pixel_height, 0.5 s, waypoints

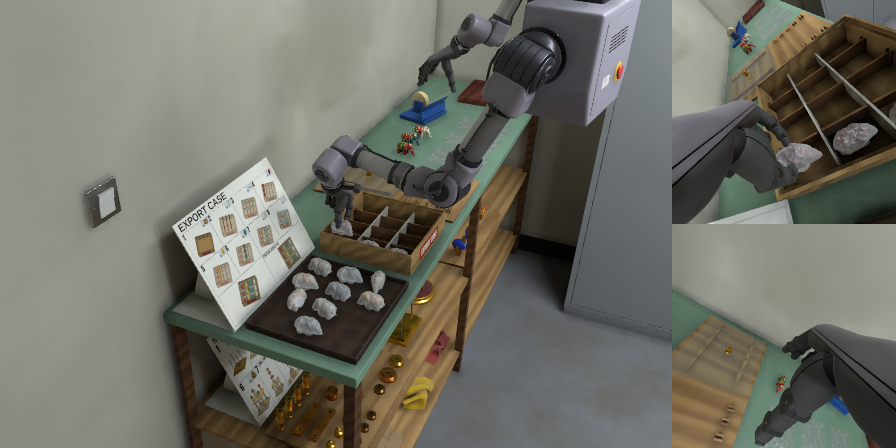R 324 736 2098, 0 100 0, -81 0 59, 96, tips 15 -12 123, 26 105 124, 5 106 125, -16 106 122, -40 102 103. L 13 989 1669, -9 99 -11, -34 -13 -93, 14, tips 15 -27 124, 22 -68 125, 5 -45 63, -12 -42 56, -28 -41 51. Base. Camera 1081, 0 51 86, 100 0 0

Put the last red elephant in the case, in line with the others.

R436084345t500500500 L340231055500500500487t501498500i500502500m500500500r500500500l500500500
